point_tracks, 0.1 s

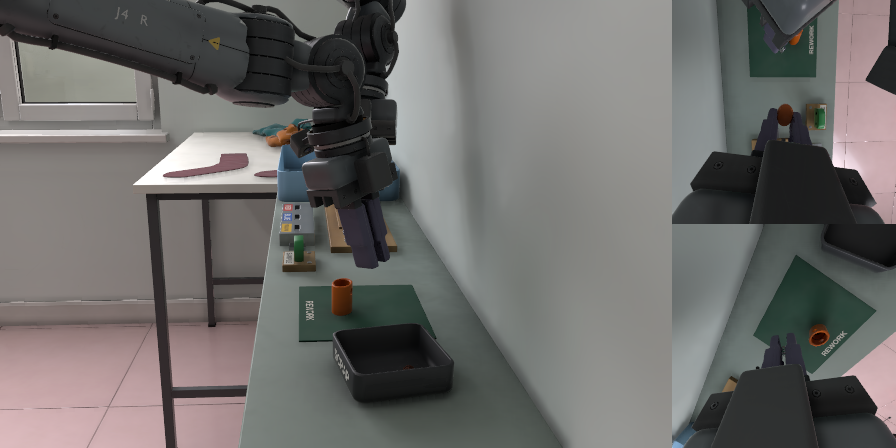R 40 34 732, 25 93 27, -69 37 -63, 10. L 27 -39 842, -5 99 -14, -99 -4 12, 20. Base. Camera 1110, 0 -96 -27
0: (344.0, 151.5, 0.699)
1: (378.5, 247.6, 0.741)
2: (361.4, 258.0, 0.722)
10: (360.3, 104.9, 0.858)
11: (340.7, 192.8, 0.845)
12: (371.4, 193.8, 0.840)
base: (0.000, 0.000, 0.000)

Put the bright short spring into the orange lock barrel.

0: (314.2, 158.3, 0.685)
1: (368.0, 245.4, 0.730)
2: (359.6, 255.5, 0.717)
10: (360.6, 104.9, 0.858)
11: (348.5, 193.1, 0.843)
12: (364.1, 193.6, 0.840)
